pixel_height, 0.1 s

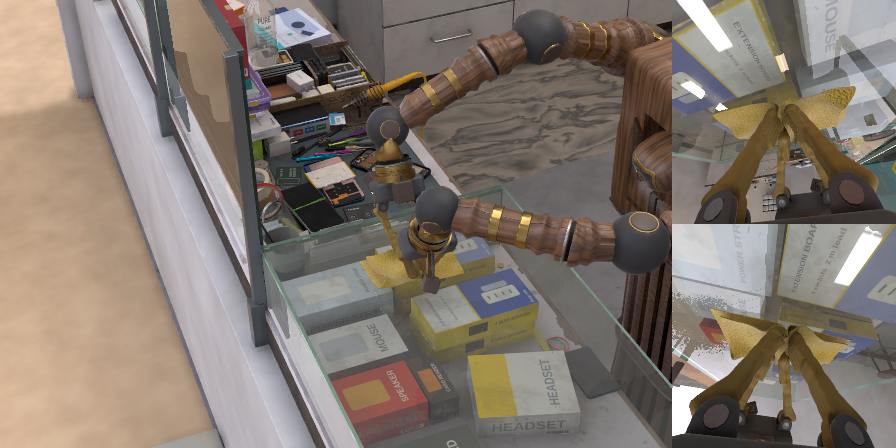R 63 1207 1509, 12 89 -43, 96 1 28, 6. L 80 1208 1453, -12 89 43, -96 0 -28, 4. Camera 1365, -3 61 79, 100 5 0

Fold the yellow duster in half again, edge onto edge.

R405243165500500500499 L416263165499499500501
